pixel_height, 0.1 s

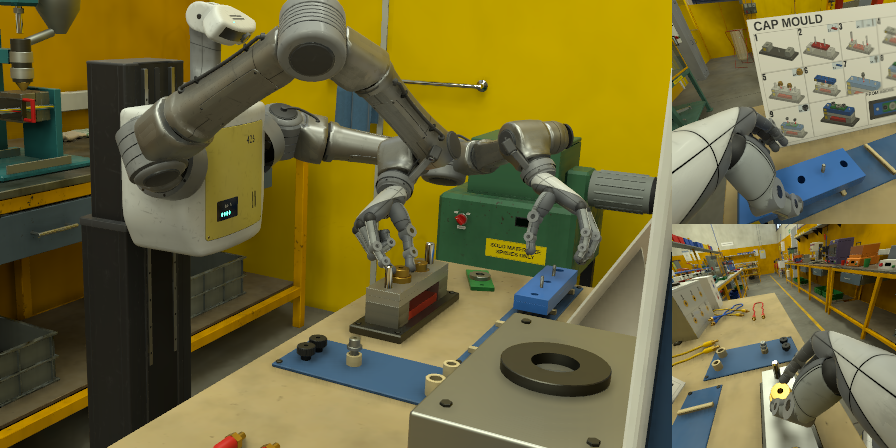R 115 387 1285, 36 76 -54, -84 1 -54, 12, tips 15 31 134, 17 70 135, 7 48 68, -11 47 60. L 402 392 1420, -23 88 -41, -87 0 49, 71, tips 12 -7 134, 25 -95 135, 6 -95 135, -12 -95 131. Base. Camera 484, 1 24 97, 100 -3 0

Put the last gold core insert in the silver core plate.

R398264097500481500488t501514496i502487496m500500501r500500500 L554250092500500500499t500501500i500499500m500500500r500500500 B500500500
